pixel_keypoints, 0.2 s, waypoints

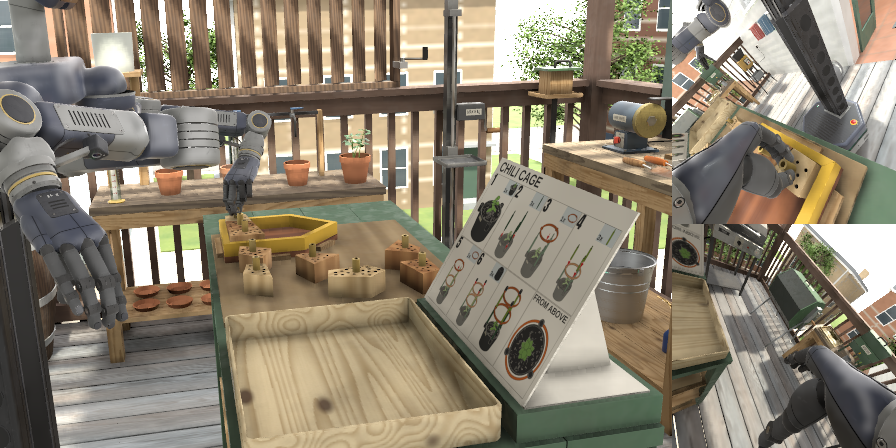R -290 93 850, 6 97 23, 75 11 -66, 96, tips 15 -12 123, 21 106 124, 4 106 125, -13 107 122, -28 104 102. L -259 -37 1886, 1 97 22, 33 -21 92, 8, tips 15 -35 124, 24 -58 125, 7 -58 125, -10 -43 56, -22 -42 51. Base. Camera 559, -3 -96 -27

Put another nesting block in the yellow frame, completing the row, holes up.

R239468499228603499281630501 L398405499404472502396476497t500507500i500494500m500493500r500500501l500500500 B500500500
